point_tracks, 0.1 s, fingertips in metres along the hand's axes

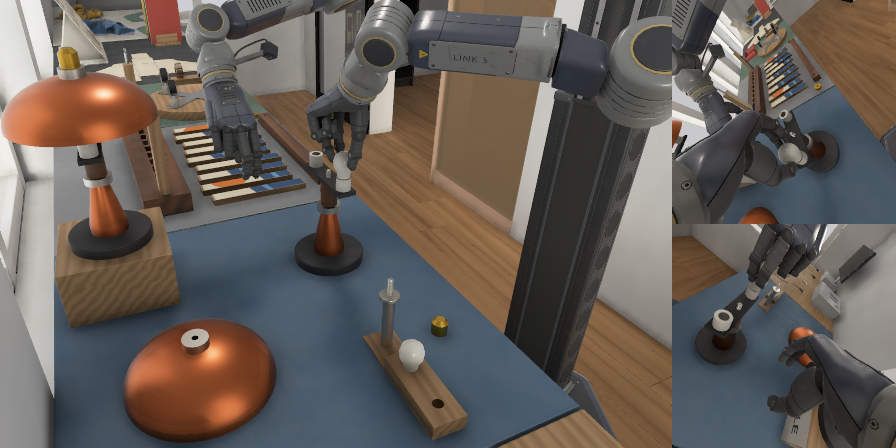R -161 -106 935, -1 86 51, 42 47 -78, 55, tips 15 12 124, 24 81 125, 7 81 125, -10 40 66, -21 39 60. L 13 -108 858, 0 86 50, 54 42 -73, 27, tips 16 -26 125, 24 -68 126, 6 -67 125, -10 -43 56, -22 -42 51. Base. Camera 1348, 0 -86 -51
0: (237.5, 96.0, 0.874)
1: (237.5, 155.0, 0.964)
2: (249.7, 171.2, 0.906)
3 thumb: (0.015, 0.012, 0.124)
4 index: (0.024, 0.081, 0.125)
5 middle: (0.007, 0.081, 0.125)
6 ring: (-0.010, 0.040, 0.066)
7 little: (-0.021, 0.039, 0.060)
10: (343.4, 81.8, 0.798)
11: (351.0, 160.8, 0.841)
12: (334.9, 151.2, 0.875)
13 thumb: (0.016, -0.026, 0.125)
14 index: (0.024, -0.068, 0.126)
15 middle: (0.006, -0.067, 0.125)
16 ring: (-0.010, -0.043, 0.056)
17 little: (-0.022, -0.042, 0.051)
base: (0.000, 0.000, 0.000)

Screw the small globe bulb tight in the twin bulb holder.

0: (237.5, 96.0, 0.874)
1: (237.5, 155.0, 0.964)
2: (249.7, 171.1, 0.906)
5 middle: (0.007, 0.082, 0.125)
6 ring: (-0.010, 0.041, 0.066)
7 little: (-0.021, 0.039, 0.059)
10: (342.9, 81.5, 0.799)
11: (344.8, 159.4, 0.846)
12: (339.7, 151.8, 0.873)
13 thumb: (0.016, -0.041, 0.121)
14 index: (0.023, -0.060, 0.124)
15 middle: (0.006, -0.061, 0.123)
17 little: (-0.021, -0.041, 0.051)
